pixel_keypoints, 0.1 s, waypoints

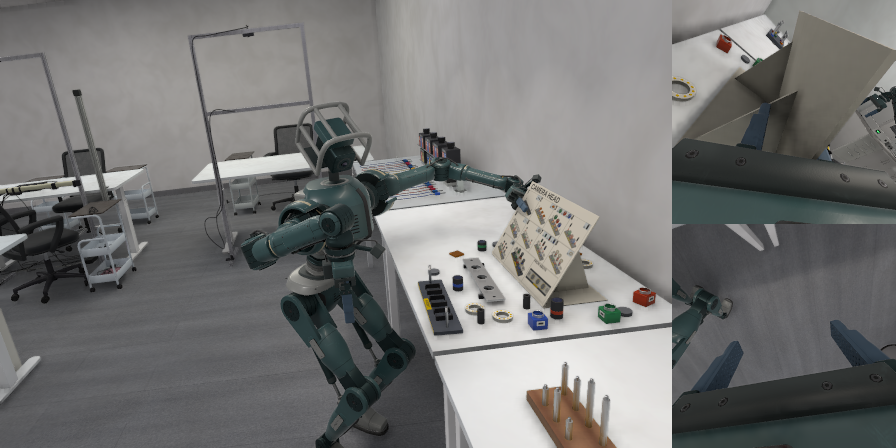R 27 187 1120, 12 94 33, 5 32 -95, 110. L 680 -45 1687, -5 49 -87, -91 -38 -16, 35. Base. Camera 747, -11 -94 -32

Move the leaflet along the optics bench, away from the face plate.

R505548500509599500513639500 L682457500689478502694481499 B500500500
